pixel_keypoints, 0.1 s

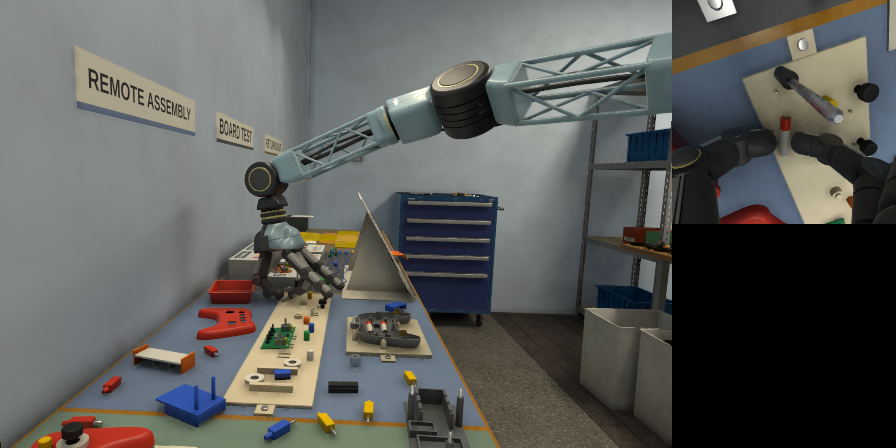R -116 171 1028, 16 99 4, 91 -13 -39, 13, tips 0 -19 158, 30 125 157, 0 17 160, -30 123 159. Camera 1103, 3 -99 -11

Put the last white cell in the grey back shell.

R442533500443610502457608499t500499500i500500500m500501500r500502498
